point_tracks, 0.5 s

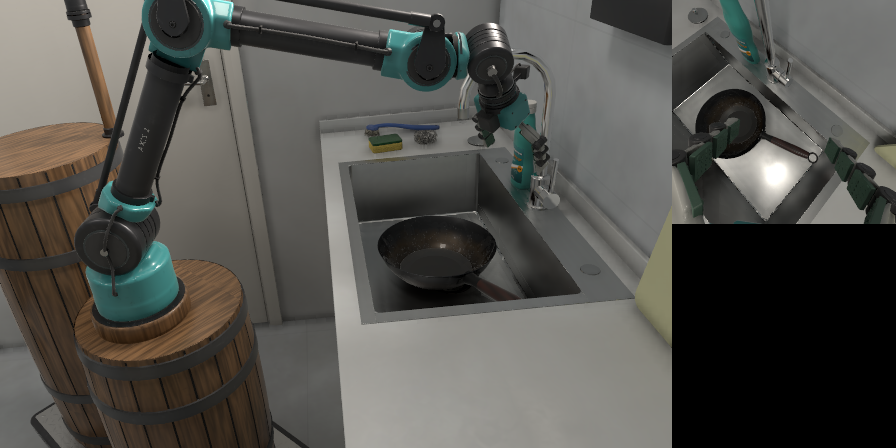R 349 -134 1093, 40 55 73, 58 46 -67, 116. Camera 1458, -8 -87 -49
0: (502.3, 111.2, 1.006)
1: (487.1, 141.7, 1.139)
2: (542.7, 167.7, 1.048)

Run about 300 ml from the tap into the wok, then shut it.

done
